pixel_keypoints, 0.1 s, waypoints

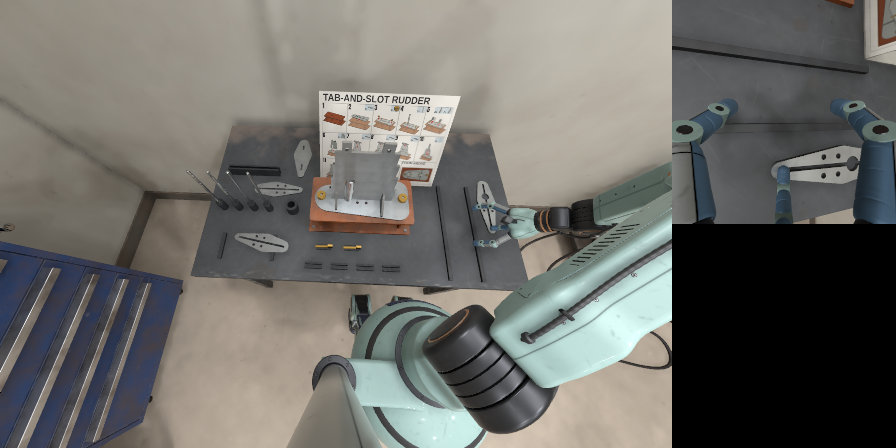R 487 8 743, -45 9 89, 48 -82 32, 115, tips 0 -65 147, 57 33 147, -57 32 146. Base. Camera 1500, 0 -37 -93

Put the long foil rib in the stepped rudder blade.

R688500499638533495650480502t500500500i500500500m496496500 B500500500
